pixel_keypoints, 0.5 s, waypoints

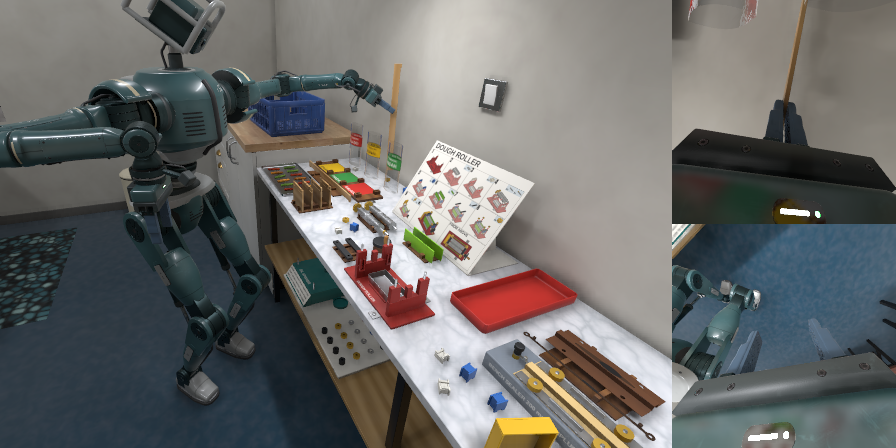R -396 13 819, -3 87 49, 12 49 -87, 66. L 230 -473 1488, 83 48 28, 2 -53 85, 5. Base. Camera 597, 4 -88 -48

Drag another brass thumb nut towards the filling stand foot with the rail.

R316434501333494501321522501 L530303521553328493551331501 B500500500
